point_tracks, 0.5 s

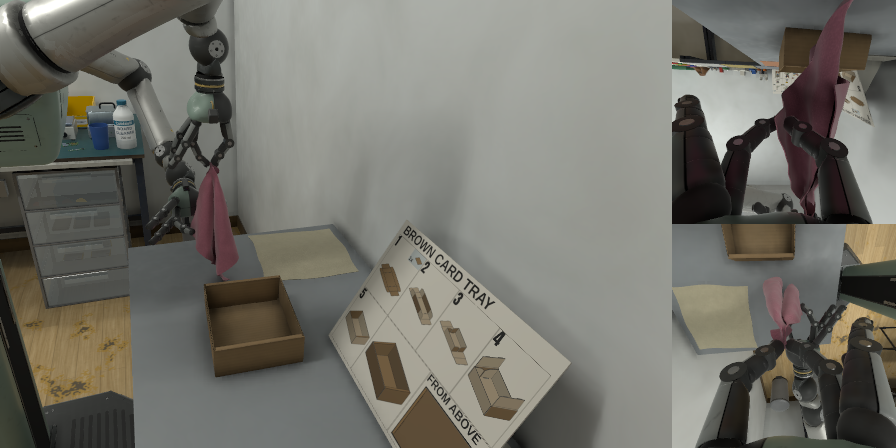R -275 -144 1028, -10 89 44, -92 8 -38, 1, tips 0 -9 146, 23 83 143, 0 9 149, -23 78 145. L -331 11 1094, 37 61 -70, 92 -15 36, 0, tips 0 8 146, 23 -94 137, 0 -7 148, -23 -94 136. Base. Camera 670, 8 -89 -45
0: (208.9, 102.7, 0.974)
1: (214.5, 157.4, 1.031)
2: (205.0, 157.6, 1.024)
3: (0.000, -0.009, 0.146)
4: (0.023, 0.083, 0.143)
5: (0.000, 0.009, 0.149)
6: (-0.023, 0.078, 0.145)
10: (185.8, 198.4, 1.178)
11: (197.8, 227.0, 1.097)
12: (189.0, 228.3, 1.090)
13: (0.000, 0.008, 0.146)
14: (0.023, -0.094, 0.137)
15: (0.000, -0.007, 0.148)
16: (-0.023, -0.094, 0.136)
base: (0.000, 0.000, 0.000)

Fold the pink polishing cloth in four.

0: (212.1, 104.7, 0.978)
1: (217.4, 159.1, 1.035)
2: (208.1, 159.3, 1.027)
3: (0.000, 0.002, 0.141)
4: (0.023, 0.089, 0.140)
5: (0.000, -0.008, 0.141)
10: (188.1, 190.2, 1.191)
11: (200.3, 222.3, 1.120)
12: (191.5, 223.5, 1.112)
13: (0.000, -0.002, 0.141)
14: (0.023, -0.086, 0.142)
15: (0.000, 0.008, 0.141)
16: (-0.023, -0.086, 0.141)
